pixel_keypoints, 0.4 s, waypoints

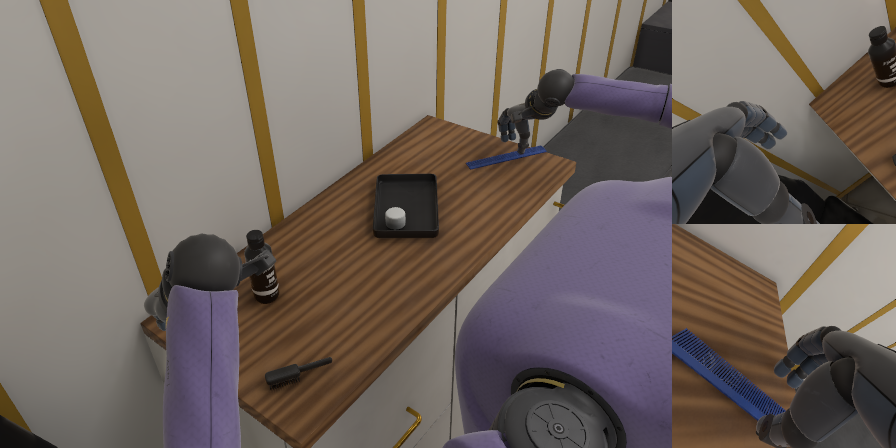R 404 -185 1454, 7 77 63, -29 -59 76, 41, tips 17 12 105, 26 69 107, 7 69 107. L -180 140 815, 8 78 61, 75 35 -55, 83, tips 17 11 104, 26 -92 107, 7 -92 107. Camera 822, -8 -78 -62

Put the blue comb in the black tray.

R682312504681391507671375500t500506500i500493500m500493500 L335557500
